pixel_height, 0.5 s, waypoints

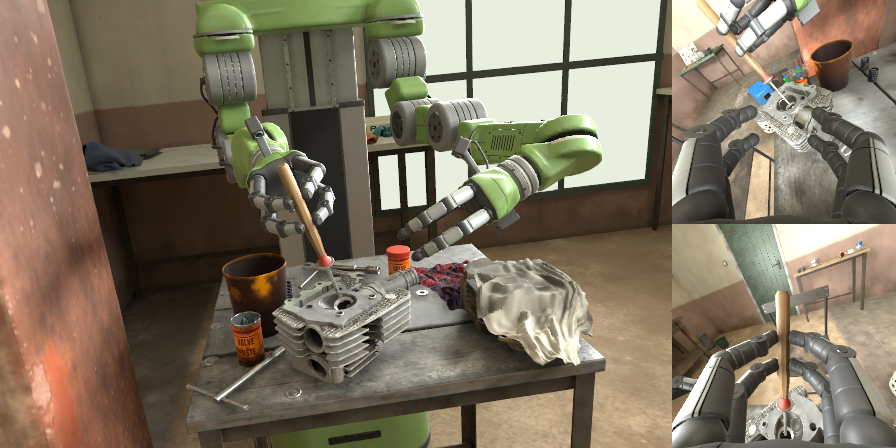R -57 161 595, 31 17 -93, -92 30 -25, 7, tips 19 -12 146, 18 11 146, -18 11 145, -18 -12 145. L 91 236 660, -89 40 -23, -4 42 90, 60, tips 19 38 147, 18 -38 147, -18 -38 146, -18 38 146. Base. Camera 398, -3 29 96, 100 9 0

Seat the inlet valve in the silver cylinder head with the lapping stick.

R303215228499500500493t500526485i499464476m499466479r499535479 L417239161500500500501t500500500i500500500m500500500r500500500 B500500500
